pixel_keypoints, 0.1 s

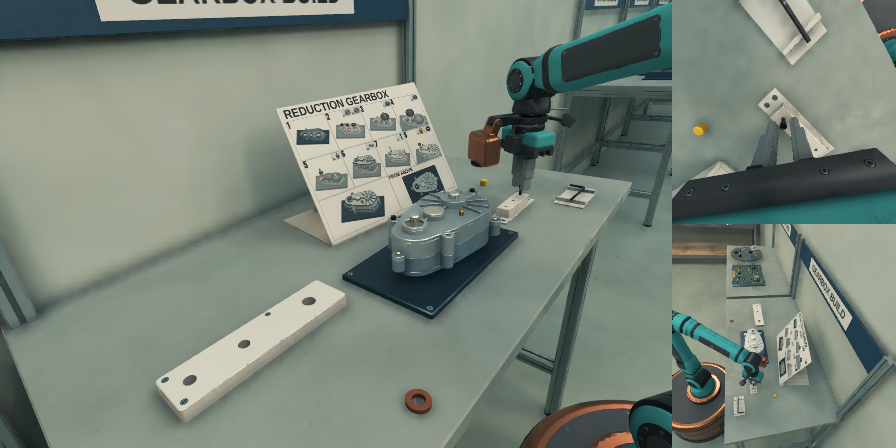R 421 -94 890, 8 90 42, 28 38 -88, 18. Camera 382, -8 -90 -42

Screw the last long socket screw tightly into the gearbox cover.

R689358500680436491686439509
